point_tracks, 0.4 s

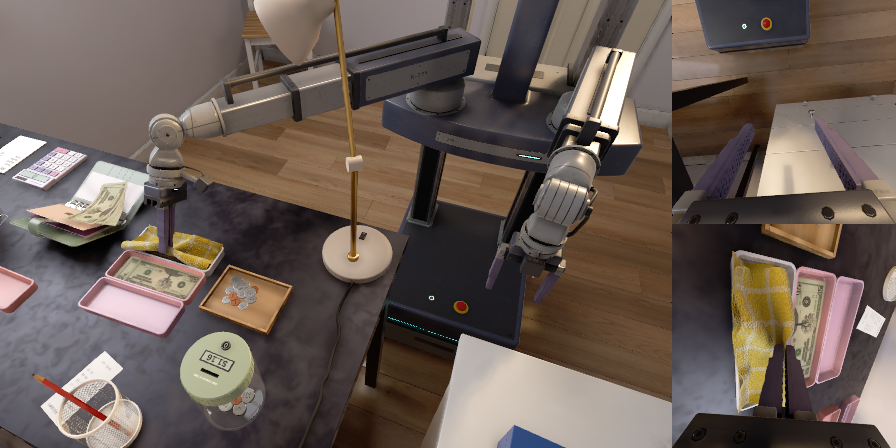R -357 47 854, -14 93 33, -31 27 -91, 3. L 349 128 798, 2 68 73, 93 26 -27, 80. Camera 1443, -2 -68 -73
0: (165.3, 190.3, 0.815)
1: (168.4, 243.5, 0.865)
2: (161.0, 247.0, 0.844)
10: (533.8, 249.9, 0.710)
11: (540.5, 296.4, 0.784)
12: (487.1, 280.9, 0.811)

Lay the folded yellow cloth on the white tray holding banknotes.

0: (165.4, 190.5, 0.815)
1: (171.3, 242.4, 0.872)
2: (158.3, 248.5, 0.836)
10: (533.9, 249.8, 0.709)
11: (540.6, 296.4, 0.784)
12: (487.2, 280.9, 0.811)
